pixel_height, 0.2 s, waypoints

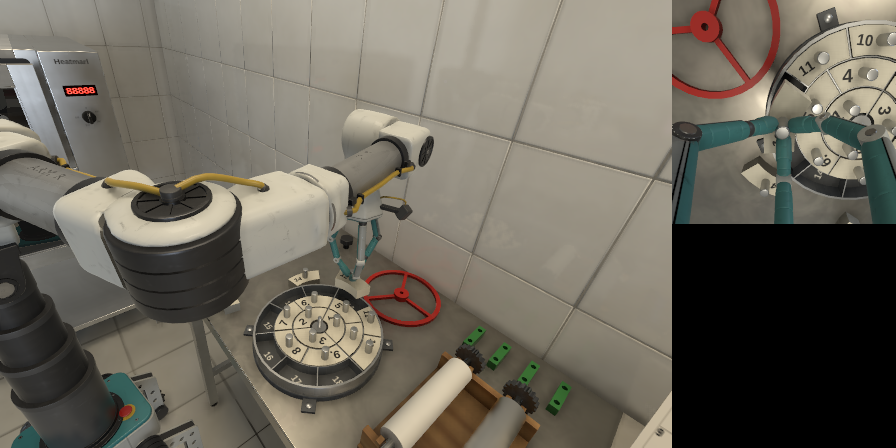R 64 435 534, -1 100 0, -81 0 -59, 9, tips 0 -13 199, 9 5 199, -8 4 200. Base. Camera 543, 4 51 86, 100 -7 0

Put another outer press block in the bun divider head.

R351281085500500499491t500511496i488491494m512490495 B500500500
